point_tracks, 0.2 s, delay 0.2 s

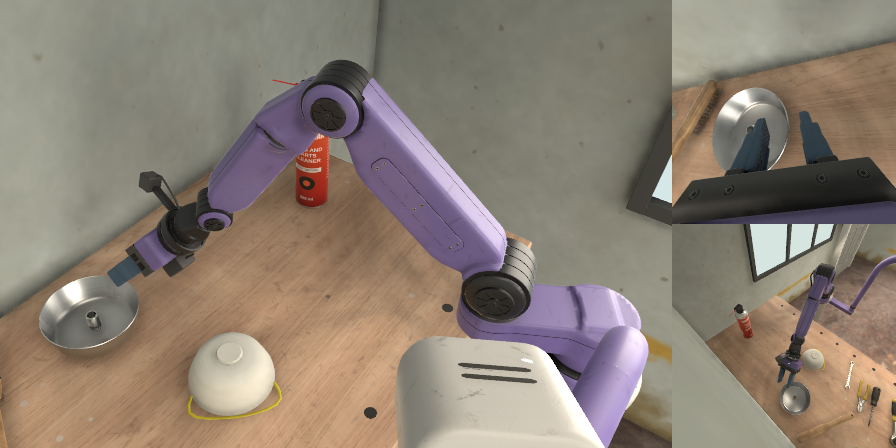R -321 69 988, -72 42 55, 40 -40 82, 40. Camera 797, 4 -74 -67
0: (173.1, 236.0, 0.921)
1: (115.1, 276.3, 0.963)
2: (140.9, 258.8, 1.012)

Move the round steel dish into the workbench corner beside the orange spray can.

0: (166.0, 243.0, 0.932)
1: (108.9, 282.5, 0.974)
2: (134.7, 264.8, 1.023)
